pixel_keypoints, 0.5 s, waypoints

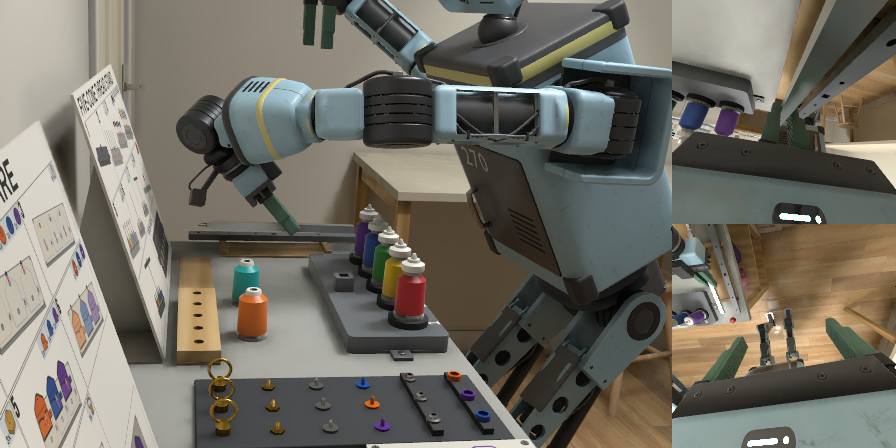R -34 -333 1455, -7 97 25, -30 -26 92, 110. L -74 2 1290, 60 74 31, -18 -25 95, 11. Base. Camera 383, 7 -97 -25

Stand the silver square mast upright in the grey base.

R485132500 L440323448465435434472434444 B500500500
